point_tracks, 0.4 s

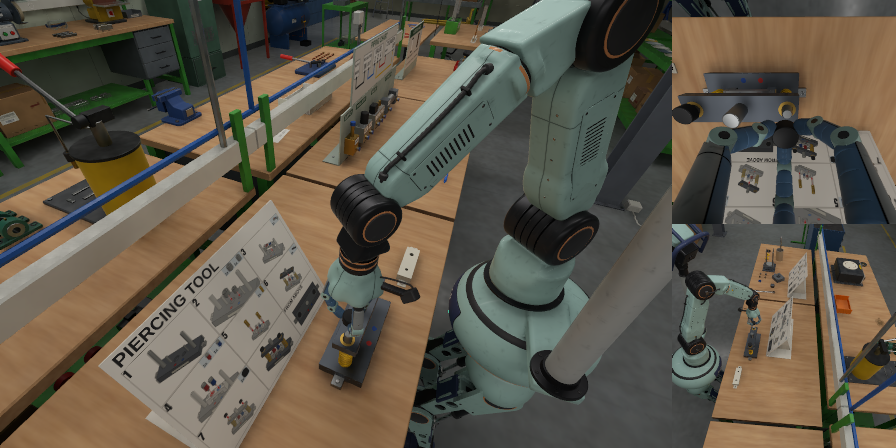R 27 169 585, -5 75 66, -80 37 -47, 22, tips 0 -18 146, 18 10 145, -16 10 146. Base. Camera 704, 4 -75 -66
0: (355.3, 272.9, 0.505)
1: (358.3, 309.0, 0.595)
2: (340.3, 320.6, 0.574)
3: (0.000, -0.018, 0.146)
4: (0.018, 0.010, 0.145)
5: (-0.016, 0.010, 0.146)
base: (0.000, 0.000, 0.000)

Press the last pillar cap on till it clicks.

0: (355.1, 277.4, 0.506)
1: (355.2, 315.2, 0.592)
2: (343.6, 322.8, 0.579)
3: (0.000, -0.003, 0.138)
4: (-0.002, -0.001, 0.134)
5: (0.003, -0.001, 0.135)
